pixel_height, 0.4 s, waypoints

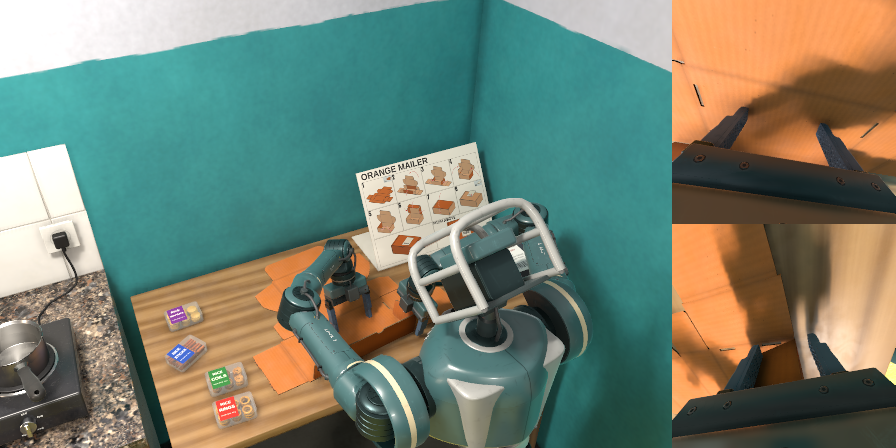R 162 1221 1246, -11 98 16, 50 19 -84, 64. L 4 1235 1269, 15 96 -25, 86 0 51, 96. Base. Camera 1252, -2 58 81, 100 3 0

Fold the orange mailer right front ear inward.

R403324030475498516472 L352322007500500498501 B500500500
